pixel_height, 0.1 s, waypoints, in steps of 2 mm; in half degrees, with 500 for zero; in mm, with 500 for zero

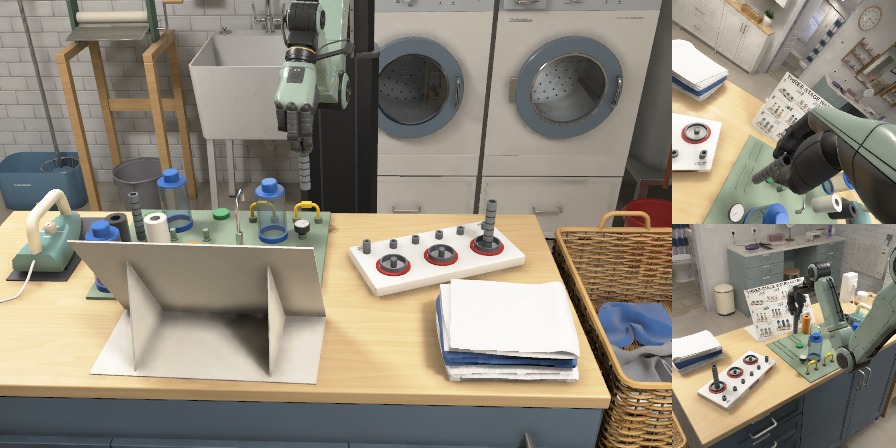R -79 584 1334, -1 100 -1, -19 -1 -98, 12, tips 19 40 148, 31 68 150, 8 72 150, -13 51 67. Camera 1725, -1 51 86, 100 2 0

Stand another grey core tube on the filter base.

R325146567500499499489t502514496i498492497m499493497r500499501
